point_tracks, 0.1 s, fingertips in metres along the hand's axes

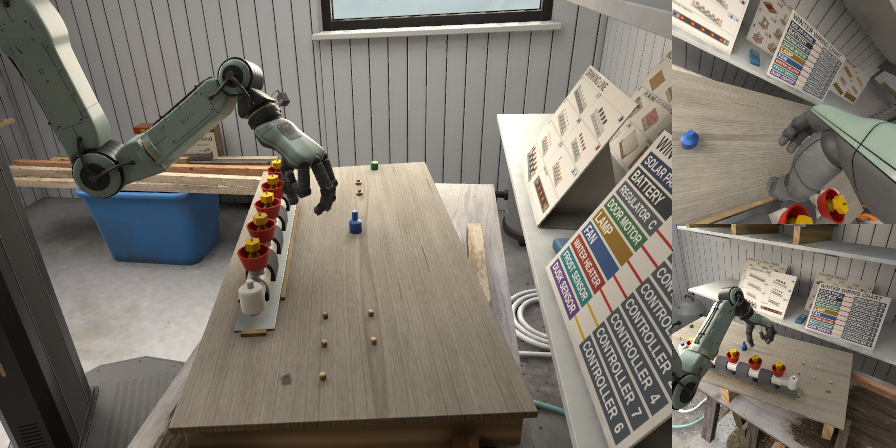R -57 -47 1011, 6 90 44, 79 23 -57, 55, tips 19 21 149, 30 96 150, 8 93 150, -14 49 80. Base. Camera 1264, -7 -90 -44
0: (301.0, 140.0, 0.959)
1: (292.0, 195.4, 1.032)
2: (321.0, 203.0, 0.990)
3 thumb: (0.019, 0.021, 0.149)
4 index: (0.030, 0.096, 0.150)
5 middle: (0.008, 0.093, 0.150)
6 ring: (-0.014, 0.049, 0.080)
base: (0.000, 0.000, 0.000)

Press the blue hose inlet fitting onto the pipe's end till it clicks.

0: (312.0, 137.5, 0.984)
1: (302.3, 192.8, 1.053)
2: (332.1, 197.5, 1.021)
3 thumb: (0.019, 0.022, 0.149)
4 index: (0.030, 0.091, 0.150)
5 middle: (0.008, 0.089, 0.150)
6 ring: (-0.014, 0.049, 0.079)
